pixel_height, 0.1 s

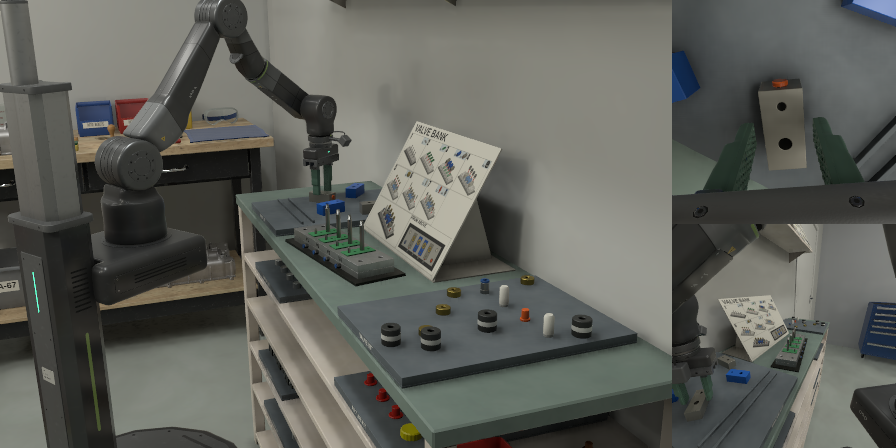R -53 492 2064, 0 100 0, -55 0 -84, 44. Base. Camera 548, -1 28 96, 100 3 0

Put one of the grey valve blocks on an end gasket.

R321193042500500500500 B500500500
